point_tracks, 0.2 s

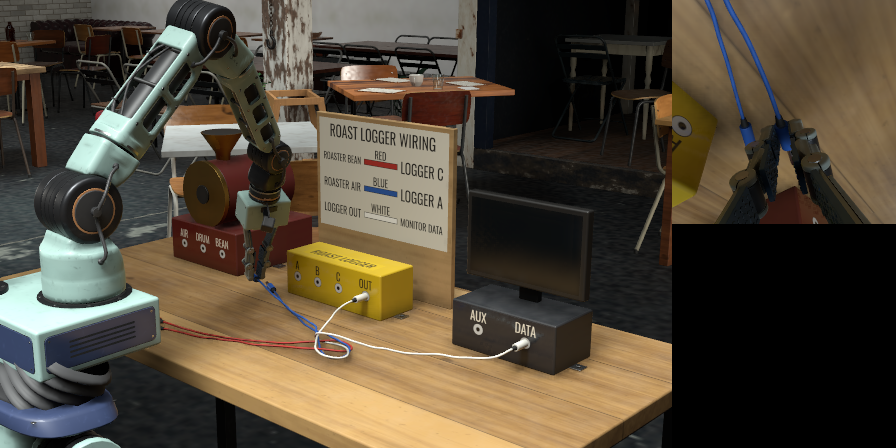R -169 95 2112, -14 84 53, -90 12 -42, 12. Base. Camera 680, -1 -97 -25
0: (260.3, 220.5, 2.048)
1: (261.7, 267.3, 2.119)
2: (247.3, 269.4, 2.105)
base: (0.000, 0.000, 0.000)

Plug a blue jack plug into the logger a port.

0: (255.2, 216.2, 2.032)
1: (258.0, 263.7, 2.101)
2: (248.6, 264.5, 2.096)
